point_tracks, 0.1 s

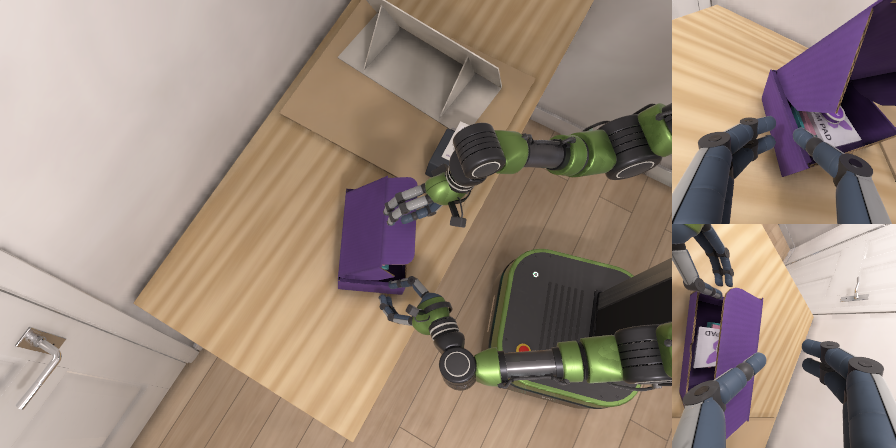R 129 -15 1135, -72 46 53, -63 -11 -77, 39, tips 0 -28 145, 12 28 146, -12 27 147. L 125 158 1279, -68 -31 67, 43 -90 2, 18, tips 0 19 146, 12 -17 146, -12 -16 146. Base. Camera 2144, 0 -33 -94
0: (447.9, 186.5, 1.072)
1: (406.6, 217.3, 1.157)
2: (390.8, 213.8, 1.112)
3: (0.000, -0.028, 0.145)
4: (0.012, 0.028, 0.146)
5: (-0.012, 0.027, 0.147)
10: (431.8, 314.5, 1.199)
11: (393.5, 284.9, 1.279)
12: (386.3, 300.2, 1.278)
13: (0.000, 0.019, 0.146)
14: (0.012, -0.017, 0.146)
15: (-0.012, -0.016, 0.146)
base: (0.000, 0.000, 0.000)

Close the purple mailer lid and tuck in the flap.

0: (433.3, 186.3, 1.070)
1: (395.4, 210.2, 1.168)
2: (376.6, 205.4, 1.129)
4: (0.012, 0.027, 0.146)
10: (430.8, 314.0, 1.211)
11: (391.7, 289.1, 1.294)
12: (387.5, 298.2, 1.293)
13: (0.000, 0.013, 0.145)
